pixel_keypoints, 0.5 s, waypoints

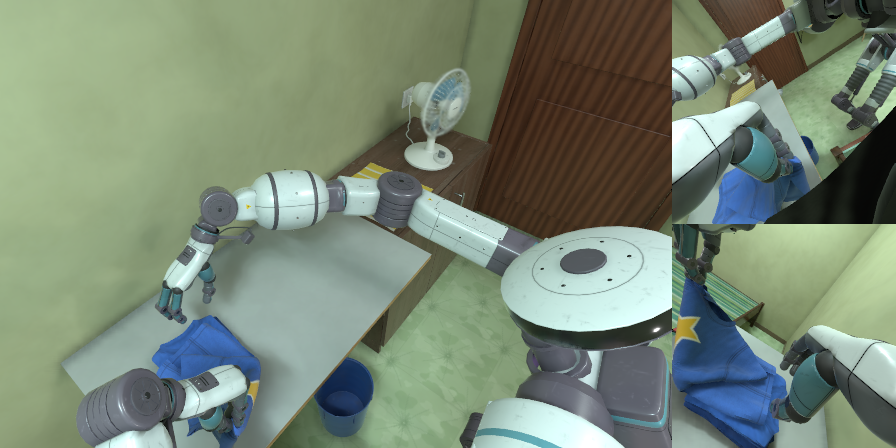R -339 195 952, -8 80 59, -61 43 -66, 54, tips 21 21 153, 30 95 155, 6 95 154. L -192 359 741, 2 75 67, -63 53 -57, 0, tips 20 -45 154, 30 -62 155, 7 -60 155. Camera 970, 0 -73 -69

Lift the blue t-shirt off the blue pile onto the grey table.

R325612482347650483323677489t500499500i500500500m500500500 L404755516413809509423792513t505465485i498523490m500510495
